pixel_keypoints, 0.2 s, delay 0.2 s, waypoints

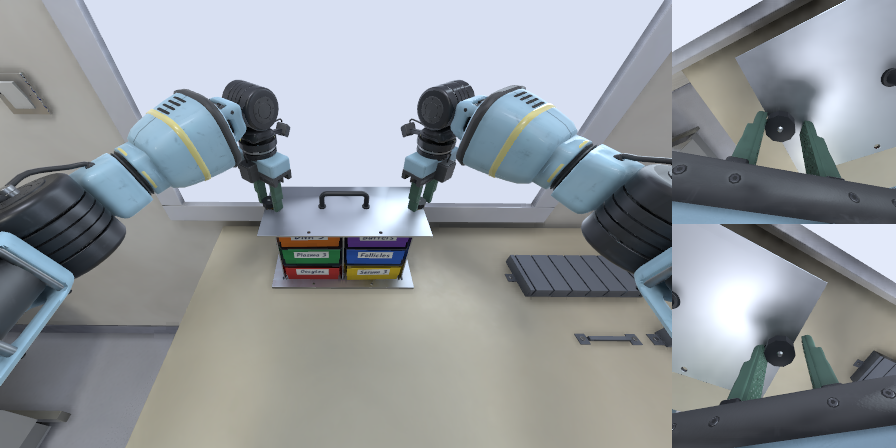R 190 -52 602, 1 73 69, 78 -43 44, 40. L -147 -51 600, -1 72 69, 79 43 -43, 39. Base. Head 0 44. Camera 594, 0 -72 -70

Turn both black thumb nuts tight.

R595392499581467512585460487 L425392501438466517431463484 B500501500 E499500
